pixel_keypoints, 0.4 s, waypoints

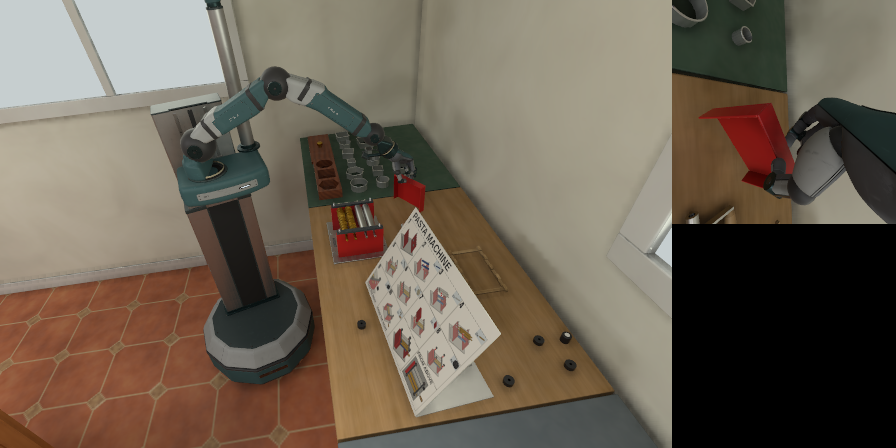R 272 -155 1342, 33 93 18, 76 -37 53, 10, tips 18 29 107, 18 64 108, 6 44 64. Base. Camera 865, -8 -78 -62

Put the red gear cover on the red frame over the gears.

R553381500561428503564427499t500506498i502491495m500501499 B500500500
